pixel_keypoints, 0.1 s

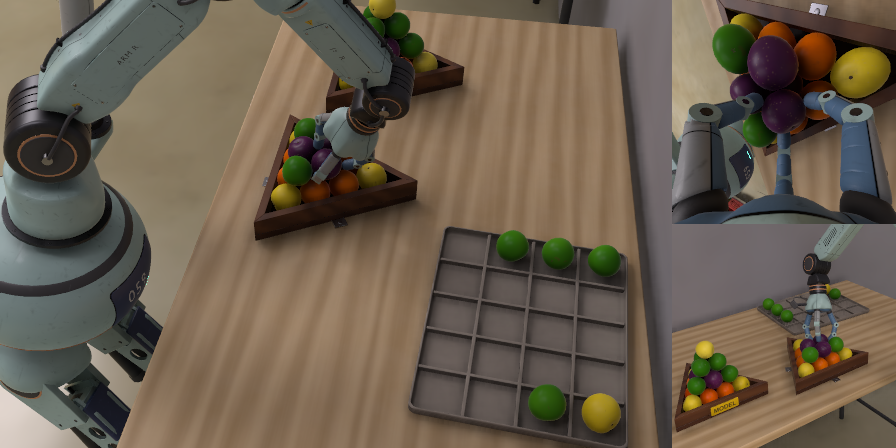R -12 -111 1569, -37 38 85, 47 86 -18, 53, tips 0 -35 146, 30 17 146, -30 17 146. Base. Camera 1113, 0 -71 -70

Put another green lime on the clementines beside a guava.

R520353495483372495504429495t500500500i501501500m500500500 B500500500
